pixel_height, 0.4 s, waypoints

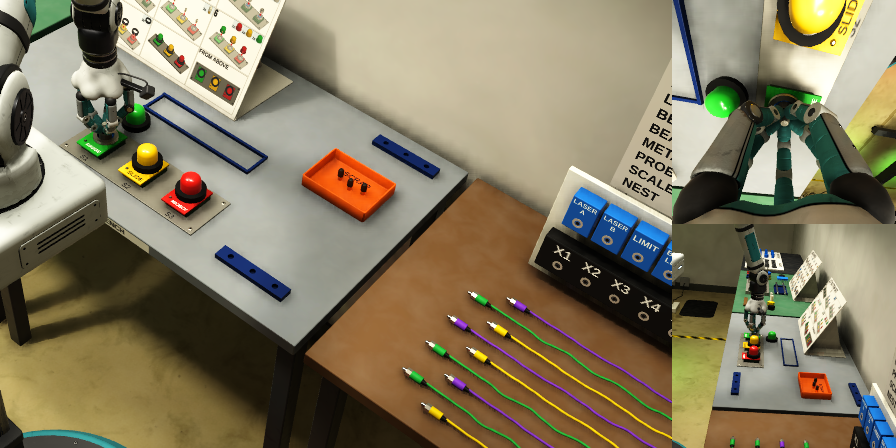R -291 1158 1317, 0 100 0, -98 0 -20, 10, tips 0 -13 146, 13 -4 147, 8 11 147, -7 10 147, -12 -4 147. Base. Camera 1214, 10 72 69, 99 -13 0

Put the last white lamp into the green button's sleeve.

R104123055500501500518t500489499i509497499m506508499r493509498l490496499
